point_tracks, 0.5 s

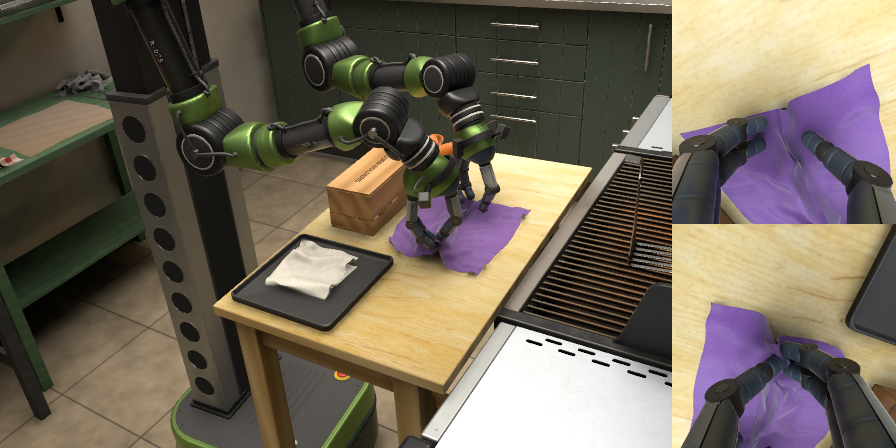R 167 23 1206, 12 86 50, -98 2 20, 0, tips 0 -6 146, 12 5 147, -12 6 147. L 260 -47 1335, 11 85 51, 48 40 -78, 34, tips 0 26 145, 12 -25 147, -12 -25 146. Base. Camera 687, -11 -85 -51
0: (429.9, 173.8, 1.146)
1: (439.4, 236.5, 1.204)
2: (427.5, 236.7, 1.208)
3: (0.000, -0.006, 0.146)
4: (0.012, 0.005, 0.147)
5: (-0.012, 0.006, 0.147)
10: (472.5, 139.6, 1.274)
11: (482.4, 203.3, 1.314)
12: (464.4, 192.7, 1.356)
13: (0.000, 0.026, 0.145)
14: (0.012, -0.025, 0.147)
15: (-0.012, -0.025, 0.146)
base: (0.000, 0.000, 0.000)

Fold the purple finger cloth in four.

0: (429.9, 173.8, 1.146)
1: (439.5, 236.6, 1.204)
2: (427.5, 236.7, 1.208)
3: (0.000, 0.012, 0.137)
4: (0.012, -0.007, 0.140)
5: (-0.012, -0.008, 0.140)
10: (472.2, 142.7, 1.277)
11: (484.0, 207.3, 1.313)
12: (462.3, 194.4, 1.364)
13: (0.000, 0.034, 0.145)
14: (0.012, -0.033, 0.147)
15: (-0.012, -0.033, 0.146)
